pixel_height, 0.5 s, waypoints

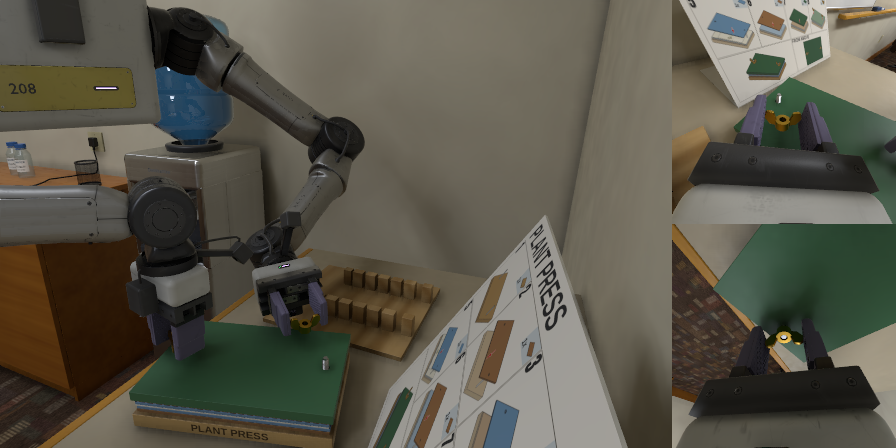R -206 317 476, 0 100 0, 79 0 -61, 42. L -44 301 508, 37 13 -92, -93 9 -36, 42. Base. Camera 392, 0 32 95, 100 0 0

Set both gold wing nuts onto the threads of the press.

R177337073500500500511 L303321079516499508515
